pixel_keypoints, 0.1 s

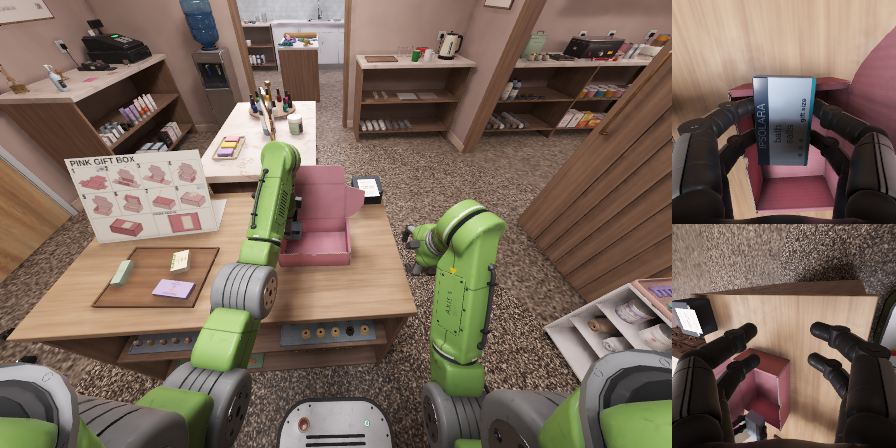R 205 75 592, -1 26 97, 3 97 -26, 52, tips 19 -34 147, 18 34 146, -18 34 146, -18 -35 147. L -160 14 725, -11 68 73, 8 -72 69, 49, tips 19 32 146, 18 -33 146, -18 -33 146, -18 32 146. Base. Camera 657, 0 -68 -73

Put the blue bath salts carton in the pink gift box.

R595529500574523498578559502i500500500m500501500r500500500 L460459505462493498461510512t500486496i500521495m500521495r500480495 B500500500
